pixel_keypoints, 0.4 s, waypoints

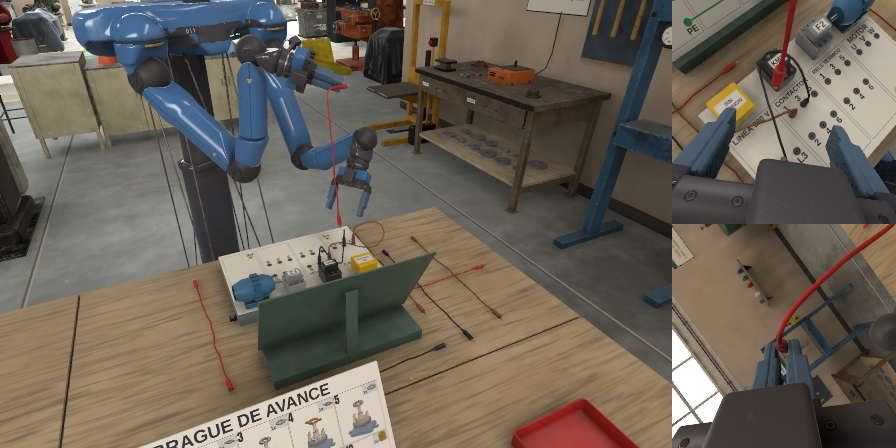R 3 -356 1085, 94 29 19, -32 59 74, 11. L 26 -46 1302, -28 96 -5, -88 -23 42, 94. Base. Camera 846, -2 -86 -51

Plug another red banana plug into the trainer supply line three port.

R455264500501284504499294497 L519420500 B500500500
